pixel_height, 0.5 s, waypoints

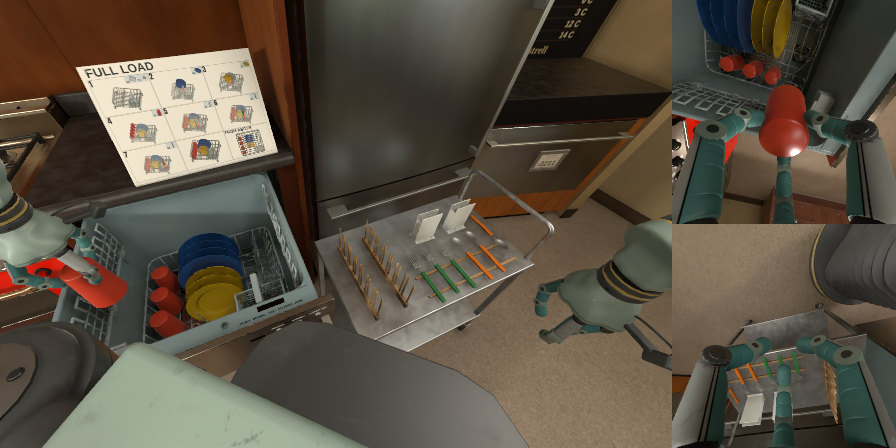R 406 472 177, 1 100 0, -94 0 34, 34, tips 0 -25 146, 22 12 146, -21 12 147. L -478 420 253, -6 100 2, 94 6 -34, 48, tips 0 33 146, 28 -16 146, -26 -15 146. Base. Head 20 48. Camera 916, 1 74 67, 100 -1 0

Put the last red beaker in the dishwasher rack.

R554323439500500501501i500500501m500500500 L084269500500500501485t500487496i485511494m514510494 B488518529
